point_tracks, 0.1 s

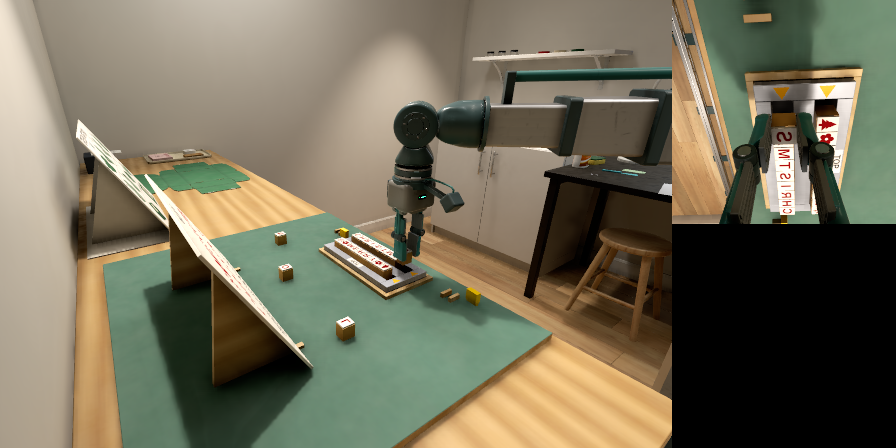R 133 48 663, 1 93 38, -83 21 -51, 21. Base. Camera 370, -1 -93 -38
0: (410.7, 186.6, 0.618)
1: (413.7, 245.8, 0.673)
2: (397.7, 251.2, 0.653)
base: (0.000, 0.000, 0.000)

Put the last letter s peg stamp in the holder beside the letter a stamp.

0: (411.5, 192.0, 0.621)
1: (412.8, 251.0, 0.674)
2: (400.3, 255.4, 0.658)
